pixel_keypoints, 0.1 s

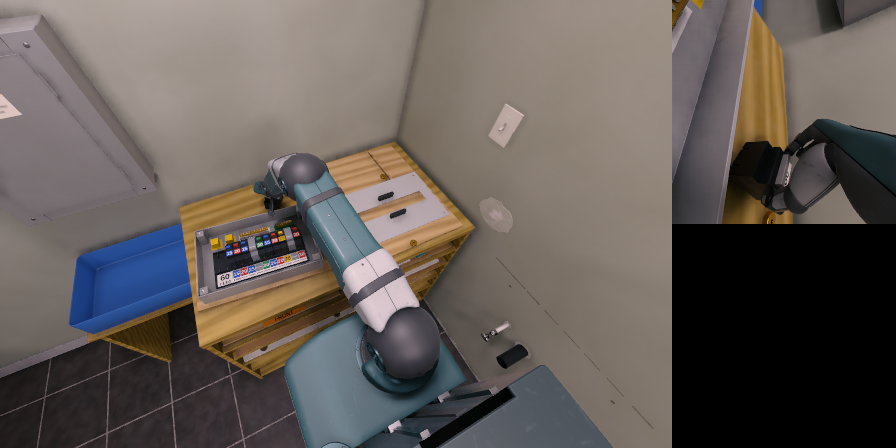R -261 -117 1096, 21 16 97, -90 -36 25, 30, tips 14 15 124, 15 76 125, 6 44 64. Base. Head -24 54. Camera 870, 0 -59 -81

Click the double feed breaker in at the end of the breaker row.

R423432508439459501432453501t501508499i501491499m500500499 B500500500 E500500
